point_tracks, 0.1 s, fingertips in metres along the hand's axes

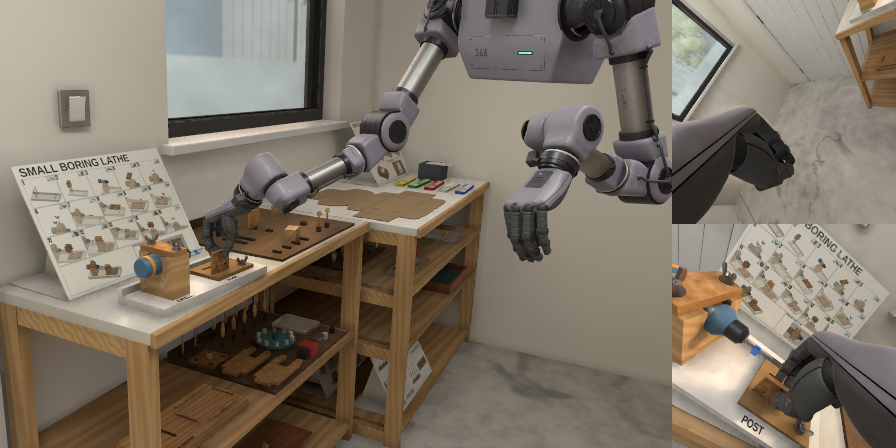R -265 63 1383, -8 96 26, -88 -19 44, 13, tips 15 33 124, 22 61 125, 5 61 125, -11 40 62, -27 39 55. L 315 47 999, 7 99 13, 85 -13 50, 0, tips 14 -41 123, 21 -51 125, 5 -50 125, -11 -51 122, -29 -52 109. Base. Camera 493, 4 -97 -25
0: (220.1, 199.4, 1.353)
1: (224.4, 252.3, 1.376)
2: (212.8, 249.2, 1.391)
3 thumb: (0.015, 0.033, 0.124)
4 index: (0.022, 0.061, 0.125)
5 middle: (0.005, 0.061, 0.125)
6 ring: (-0.011, 0.040, 0.062)
7 little: (-0.027, 0.039, 0.055)
10: (524.3, 178.6, 0.983)
11: (530.9, 250.6, 1.004)
12: (522.4, 252.5, 0.994)
13 thumb: (0.014, -0.041, 0.123)
14 index: (0.021, -0.051, 0.125)
15 middle: (0.005, -0.050, 0.125)
16 ring: (-0.011, -0.051, 0.122)
17 little: (-0.029, -0.052, 0.109)
base: (0.000, 0.000, 0.000)

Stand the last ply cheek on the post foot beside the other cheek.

0: (220.4, 190.7, 1.347)
1: (224.8, 244.0, 1.370)
2: (213.1, 241.0, 1.385)
3 thumb: (0.015, 0.032, 0.124)
6 ring: (-0.012, 0.040, 0.066)
7 little: (-0.027, 0.038, 0.059)
10: (524.3, 178.6, 0.983)
11: (530.9, 250.6, 1.004)
12: (522.3, 252.5, 0.994)
13 thumb: (0.015, -0.043, 0.123)
14 index: (0.021, -0.048, 0.124)
15 middle: (0.005, -0.049, 0.125)
